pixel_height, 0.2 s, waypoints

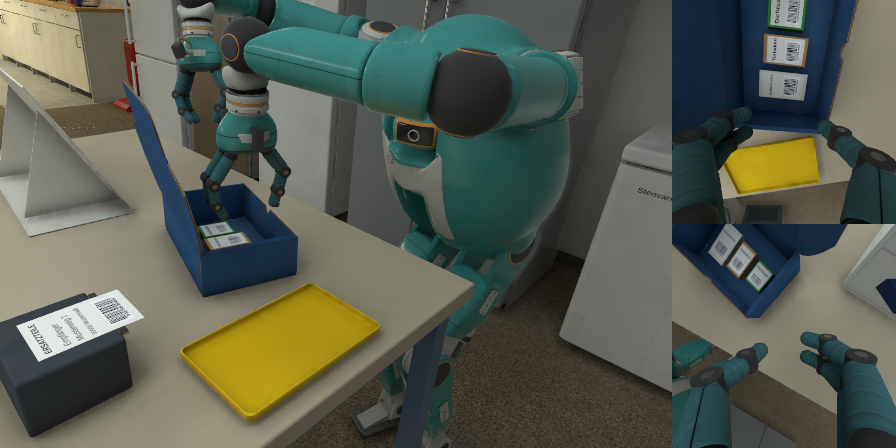R -251 250 958, 9 96 -26, -96 15 22, 35, tips 0 -27 145, 12 26 147, -12 26 147. L -118 311 677, -3 100 4, 85 0 53, 72, tips 0 46 145, 12 -43 146, -12 -43 146. Base. Camera 443, 3 45 89, 100 -7 0

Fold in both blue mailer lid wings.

R196113198494492500499t500500500i500500500m500500500 L269197176522484509475t500489500i500517500m500512500 B500499500
